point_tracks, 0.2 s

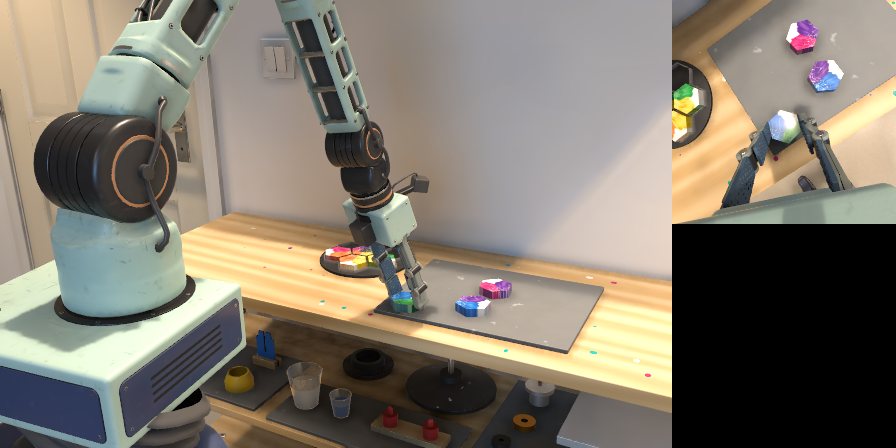R 115 108 1190, 31 80 51, 63 23 -74, 48. Camera 531, -5 -95 -32
0: (384.2, 230.8, 1.129)
1: (390.3, 282.3, 1.216)
2: (419.3, 294.4, 1.165)

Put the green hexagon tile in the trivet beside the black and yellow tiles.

0: (383.8, 219.6, 1.128)
1: (391.7, 272.7, 1.211)
2: (417.0, 282.9, 1.167)
